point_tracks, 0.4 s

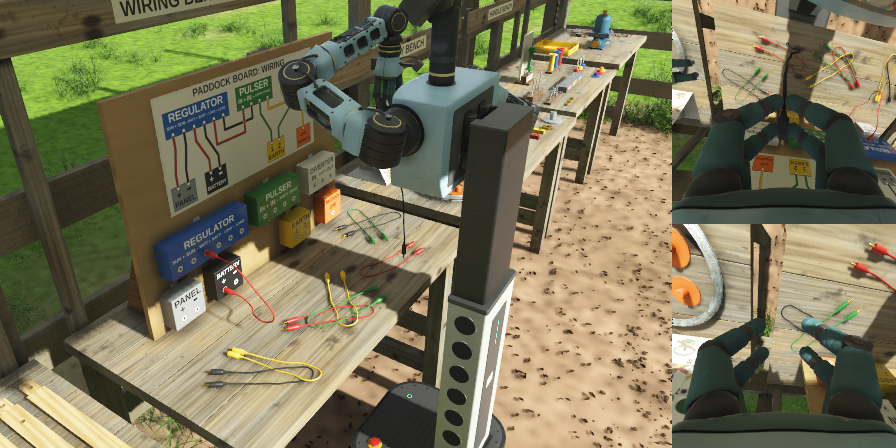R 274 -231 1927, -5 86 51, -41 45 -79, 36, tips 19 -26 131, 19 26 131, -19 26 131, -19 -26 131. L 141 -323 1548, 1 87 49, -41 46 -79, 1, tips 19 9 129, 19 -8 129, -19 -13 131, -19 11 131. Base. Camera 992, -2 -87 -49
0: (420.5, 121.0, 1.865)
1: (418.4, 151.7, 1.949)
2: (413.5, 157.6, 1.905)
3: (0.019, -0.026, 0.131)
4: (0.019, 0.026, 0.131)
5: (-0.019, 0.026, 0.131)
6: (-0.019, -0.026, 0.131)
10: (388.3, 59.2, 1.489)
11: (385.6, 105.1, 1.540)
12: (388.1, 102.8, 1.556)
13: (0.019, 0.009, 0.129)
14: (0.019, -0.008, 0.129)
15: (-0.019, -0.013, 0.131)
16: (-0.019, 0.011, 0.131)
base: (0.000, 0.000, 0.000)

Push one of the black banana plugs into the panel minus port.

0: (420.5, 121.0, 1.865)
1: (418.5, 151.7, 1.949)
2: (413.5, 157.7, 1.905)
10: (383.0, 60.7, 1.478)
11: (380.5, 106.7, 1.530)
12: (383.0, 104.5, 1.545)
13: (0.019, -0.005, 0.122)
14: (0.019, 0.014, 0.116)
15: (-0.019, 0.016, 0.115)
16: (-0.019, -0.018, 0.115)
